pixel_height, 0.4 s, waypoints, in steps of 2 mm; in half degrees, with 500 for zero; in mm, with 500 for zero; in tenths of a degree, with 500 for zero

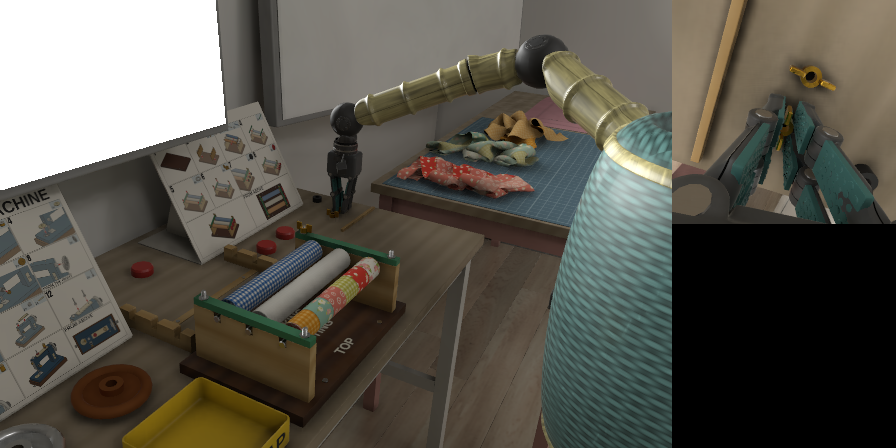R 45 631 1530, 0 100 0, -92 0 40, 11. Base. Camera 1394, 2 41 91, 100 -4 0

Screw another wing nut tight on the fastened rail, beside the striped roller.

R342199388500501500497
